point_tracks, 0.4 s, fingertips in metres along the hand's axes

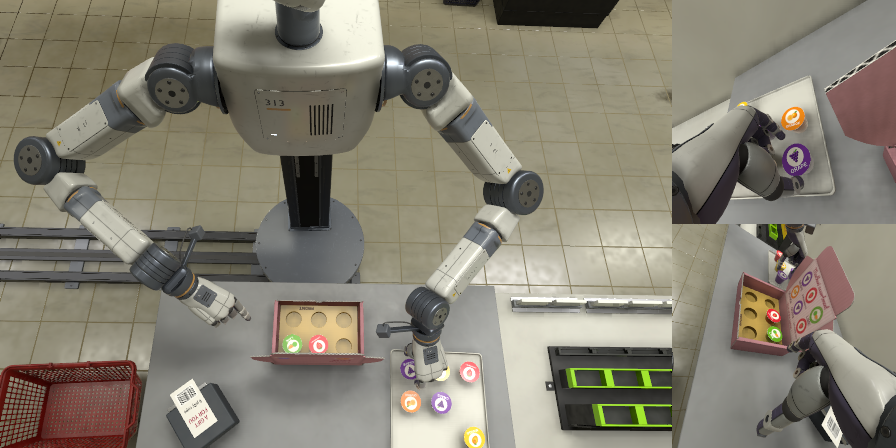R -256 190 1020, -4 38 92, 89 44 -15, 72, tips 15 -12 123, 15 106 124, 6 44 75, -10 40 66, -21 39 60. L 187 351 1071, -11 39 91, -27 -90 35, 37, tips 15 -11 124, 15 -82 125, 6 -43 74, -10 -41 66, -21 -39 59. Base. Camera 1987, 4 -38 -92
0: (213.3, 292.6, 0.910)
1: (207.9, 295.7, 1.027)
2: (241.6, 314.1, 1.014)
3 thumb: (0.015, -0.012, 0.123)
4 index: (0.015, 0.106, 0.124)
5 middle: (0.006, 0.044, 0.075)
6 ring: (-0.010, 0.040, 0.066)
7 little: (-0.021, 0.039, 0.060)
10: (426.4, 361.9, 0.961)
11: (407.9, 355.2, 1.081)
12: (415.7, 378.8, 1.061)
13 thumb: (0.015, -0.011, 0.124)
14 index: (0.015, -0.082, 0.125)
15 middle: (0.006, -0.043, 0.074)
16 ring: (-0.010, -0.041, 0.066)
17 little: (-0.021, -0.039, 0.059)
base: (0.000, 0.000, 0.000)

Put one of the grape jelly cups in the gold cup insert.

0: (212.9, 292.2, 0.910)
1: (207.8, 295.3, 1.027)
2: (241.3, 313.6, 1.014)
4 index: (0.016, 0.106, 0.124)
5 middle: (0.006, 0.043, 0.075)
6 ring: (-0.010, 0.040, 0.067)
10: (426.0, 361.6, 0.964)
11: (407.9, 355.3, 1.083)
12: (415.6, 379.0, 1.063)
13 thumb: (0.015, -0.010, 0.124)
14 index: (0.015, -0.083, 0.125)
15 middle: (0.006, -0.044, 0.074)
16 ring: (-0.010, -0.041, 0.065)
17 little: (-0.021, -0.039, 0.060)
